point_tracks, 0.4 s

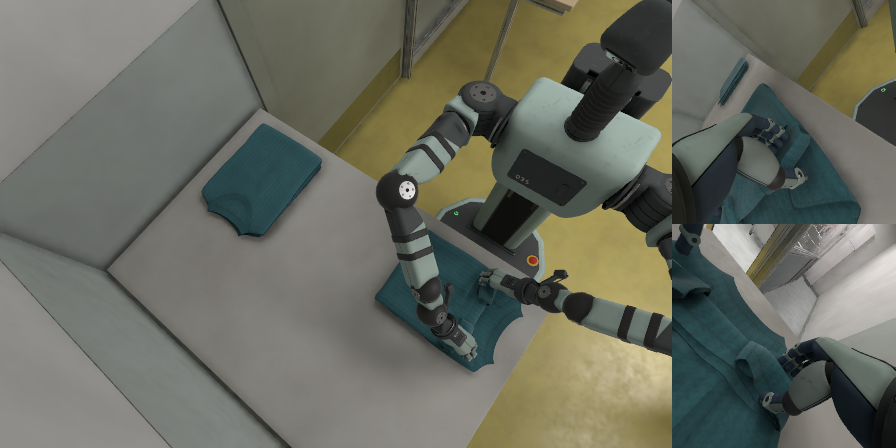R 326 310 1049, 12 37 92, 77 55 -32, 43, tips 13 11 104, 18 67 105, 3 67 105, -11 67 102. L 447 167 1092, 11 36 93, 77 55 -31, 43, tips 12 -12 105, 18 -67 105, 3 -68 105, -11 -67 102. Base. Camera 1154, -11 -36 -93
0: (465.8, 335.0, 0.939)
1: (447.2, 332.1, 1.059)
2: (467.9, 347.5, 1.039)
3: (0.013, 0.011, 0.104)
4: (0.018, 0.067, 0.105)
5: (0.003, 0.067, 0.105)
6: (-0.011, 0.067, 0.102)
10: (509.2, 272.9, 0.981)
11: (506.8, 290.3, 1.082)
12: (486.3, 276.7, 1.102)
13: (0.012, -0.012, 0.105)
14: (0.018, -0.067, 0.105)
15: (0.003, -0.068, 0.105)
16: (-0.011, -0.067, 0.102)
base: (0.000, 0.000, 0.000)

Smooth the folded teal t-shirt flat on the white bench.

0: (466.8, 335.7, 0.938)
1: (448.0, 332.6, 1.059)
2: (468.8, 348.1, 1.039)
4: (0.018, 0.068, 0.105)
6: (-0.011, 0.068, 0.102)
10: (510.1, 273.6, 0.981)
11: (507.6, 290.9, 1.082)
12: (487.1, 277.2, 1.102)
13: (0.012, -0.011, 0.105)
16: (-0.011, -0.068, 0.102)
